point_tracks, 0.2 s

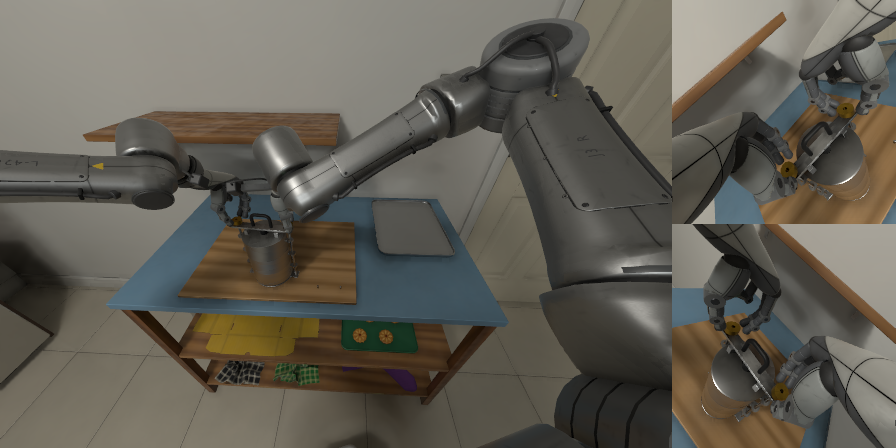R -121 -3 555, 1 79 62, -23 -60 77, 27, tips 15 30 134, 25 73 136, 6 73 135, -11 47 60. L -254 -19 569, 0 79 61, -37 57 -74, 26, tips 15 -30 134, 26 -71 135, 7 -72 135, -11 -46 63. Base. Head -14 38. Camera 553, 0 -79 -62
0: (278.3, 177.7, 0.482)
1: (286.9, 227.7, 0.537)
2: (285.7, 216.4, 0.573)
3: (0.015, 0.030, 0.134)
4: (0.025, 0.073, 0.136)
5: (0.006, 0.073, 0.135)
6: (-0.011, 0.047, 0.060)
10: (220.3, 171.6, 0.496)
11: (228.5, 220.7, 0.552)
12: (241.2, 210.9, 0.586)
13: (0.015, -0.030, 0.134)
14: (0.026, -0.071, 0.135)
15: (0.007, -0.072, 0.135)
16: (-0.011, -0.046, 0.063)
base: (0.000, 0.000, 0.000)
head: (-0.241, 0.662)

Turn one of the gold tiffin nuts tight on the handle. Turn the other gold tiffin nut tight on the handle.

0: (278.6, 177.1, 0.484)
1: (290.8, 226.0, 0.542)
2: (281.9, 217.0, 0.572)
3: (0.016, 0.030, 0.134)
4: (0.026, 0.072, 0.136)
5: (0.006, 0.072, 0.136)
6: (-0.011, 0.045, 0.066)
10: (219.0, 172.9, 0.496)
11: (231.6, 222.1, 0.552)
12: (236.6, 211.3, 0.588)
16: (-0.011, -0.045, 0.069)
